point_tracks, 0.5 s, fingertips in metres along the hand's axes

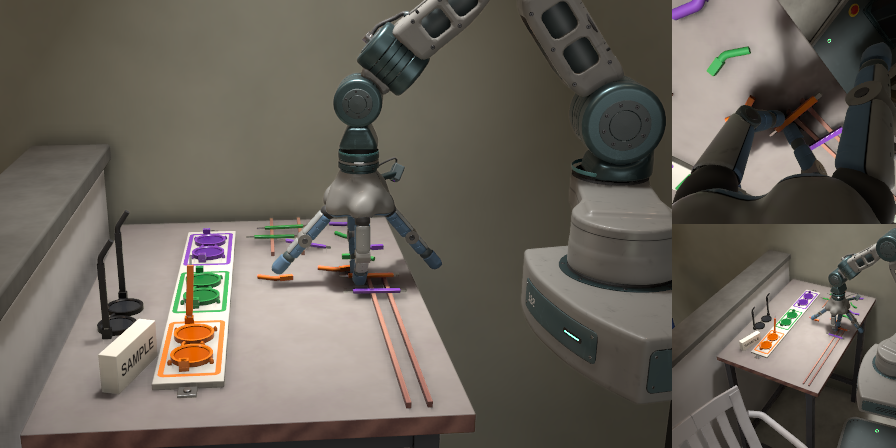R 34 71 1327, 1 95 31, 10 31 -95, 5, tips 0 -12 157, 117 0 144, 0 12 158, -120 0 142. Base. Camera 494, 0 -95 -31
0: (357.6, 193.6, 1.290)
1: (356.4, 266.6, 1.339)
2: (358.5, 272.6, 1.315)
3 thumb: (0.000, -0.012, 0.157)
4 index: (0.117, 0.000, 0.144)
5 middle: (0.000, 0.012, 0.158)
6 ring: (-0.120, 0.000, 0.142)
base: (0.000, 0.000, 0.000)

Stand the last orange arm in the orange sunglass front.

0: (347.4, 192.7, 1.216)
1: (340.4, 270.8, 1.261)
2: (341.9, 275.8, 1.242)
3 thumb: (0.000, -0.009, 0.156)
4 index: (0.119, 0.000, 0.142)
5 middle: (0.000, 0.008, 0.156)
